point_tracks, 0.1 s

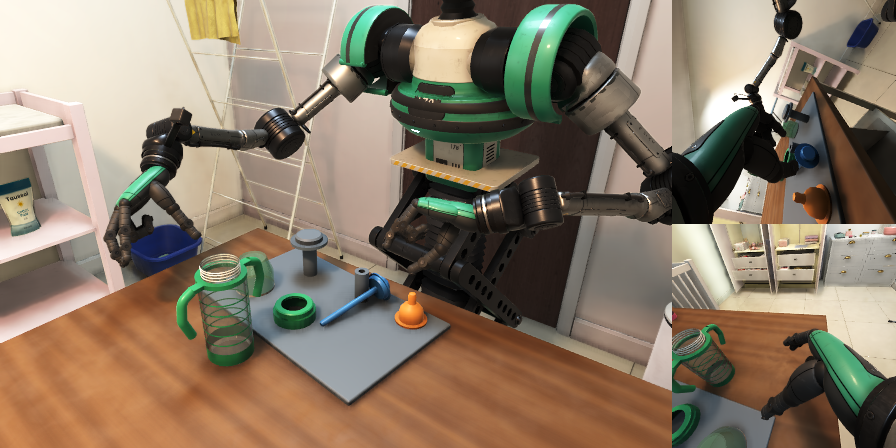R -281 32 761, 45 89 -10, -72 29 -63, 96, tips 15 -12 123, 23 106 124, 6 106 125, -10 40 67, -21 39 59. L 107 49 771, -64 74 21, 62 65 -43, 27, tips 15 -17 124, 15 -76 126, 6 -43 74, -10 -41 66, -22 -39 59. Base. Camera 461, -1 -91 -42
0: (129.3, 177.5, 0.773)
1: (192.6, 232.2, 0.798)
2: (123.4, 255.5, 0.725)
3: (0.015, -0.012, 0.123)
4: (0.023, 0.106, 0.124)
5: (0.006, 0.106, 0.125)
6: (-0.010, 0.040, 0.067)
7: (-0.021, 0.039, 0.059)
10: (451.8, 197.4, 0.746)
11: (411.0, 263.3, 0.761)
12: (391.1, 243.4, 0.781)
13: (0.015, -0.017, 0.124)
14: (0.015, -0.076, 0.126)
15: (0.006, -0.043, 0.074)
16: (-0.010, -0.041, 0.066)
17: (-0.022, -0.039, 0.059)
base: (0.000, 0.000, 0.000)

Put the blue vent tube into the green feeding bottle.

0: (129.2, 177.6, 0.774)
1: (192.5, 232.3, 0.798)
2: (123.3, 255.6, 0.725)
10: (449.3, 203.9, 0.753)
11: (409.2, 269.2, 0.768)
12: (389.5, 249.5, 0.789)
17: (-0.021, -0.039, 0.060)
